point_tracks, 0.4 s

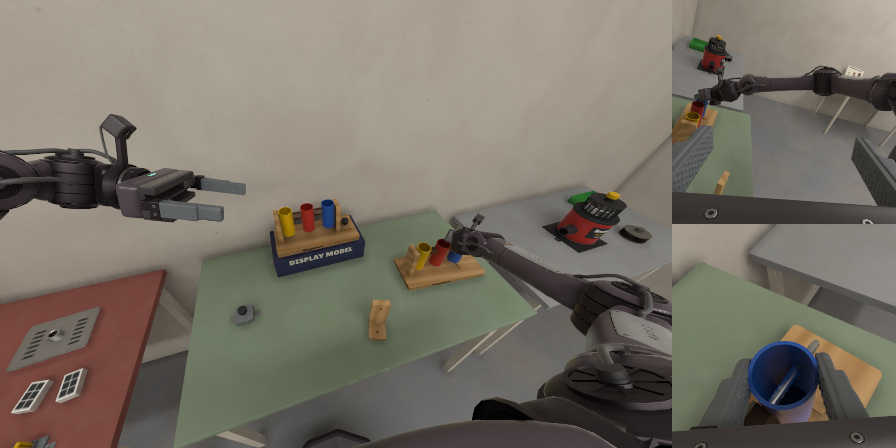R 487 67 872, 47 6 88, 79 42 -45, 48. L -174 -40 366, 98 11 16, 10 42 -90, 110. Base. Camera 798, 0 -74 -68
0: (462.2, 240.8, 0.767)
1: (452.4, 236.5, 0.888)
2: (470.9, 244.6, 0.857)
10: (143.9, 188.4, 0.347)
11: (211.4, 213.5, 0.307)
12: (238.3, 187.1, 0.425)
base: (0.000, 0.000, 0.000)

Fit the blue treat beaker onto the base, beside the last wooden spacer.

0: (462.1, 240.6, 0.767)
1: (451.0, 235.7, 0.890)
2: (472.2, 245.0, 0.855)
10: (143.9, 188.5, 0.347)
11: (211.3, 213.6, 0.308)
12: (238.3, 187.0, 0.425)
